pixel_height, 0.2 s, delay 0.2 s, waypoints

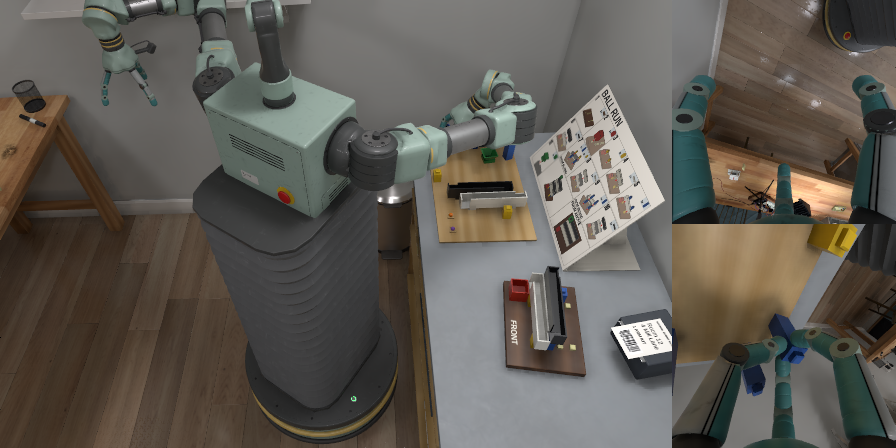R 250 1103 1231, -51 86 8, -85 -51 14, 12, tips 0 -5 145, 16 7 146, -17 8 146. L -642 891 1269, 0 100 0, 81 0 -58, 142, tips 0 82 147, 71 -41 147, -71 -41 147. Base. Camera 1170, -5 77 64, 100 7 0

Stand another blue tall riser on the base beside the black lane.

R443140067500500500488t500509495i483493492m516494492 L133092279500500500500 B500501501
